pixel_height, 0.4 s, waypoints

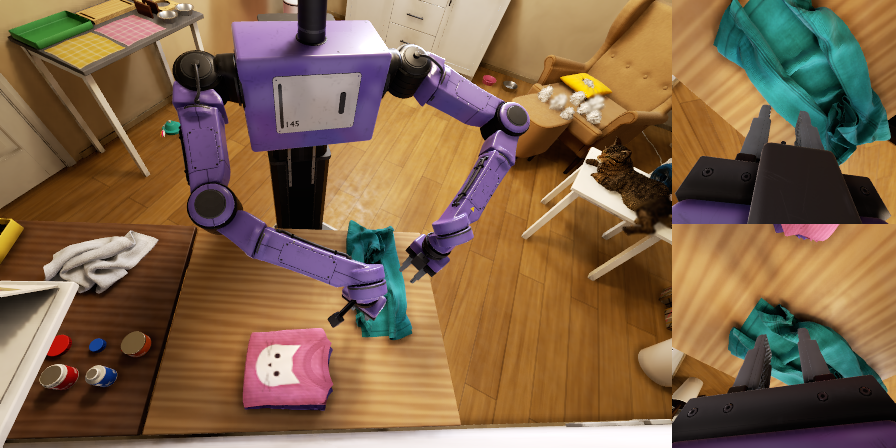R 143 770 258, 13 99 5, -79 7 61, 34. L 283 760 364, -20 98 -7, -66 -8 75, 32. Base. Camera 883, 8 82 56, 100 -10 0

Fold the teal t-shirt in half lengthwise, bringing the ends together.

R362311105512533502509 L412289113495528495504 B500500500
